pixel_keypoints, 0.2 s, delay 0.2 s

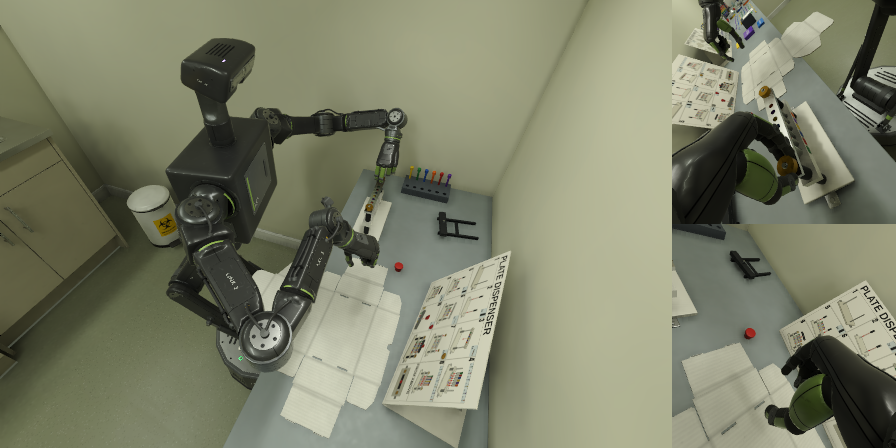R 74 109 904, -1 70 72, 98 -12 14, 28, tips 15 17 124, 15 76 125, 6 43 74, -10 40 66, -21 39 59. L 174 -182 1220, -2 70 72, 31 -68 67, 19, tips 13 -28 124, 23 -61 124, 6 -64 125, -10 -43 56, -22 -42 51. Base. Camera 897, 1 -70 -72

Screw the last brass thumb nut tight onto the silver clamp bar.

R528513499517556500531553499t500499500i500501500m500500500r500500500l500500499 L547389498544423502542434495t501509500i500491501m500491500r500502504l500502504 B500500500
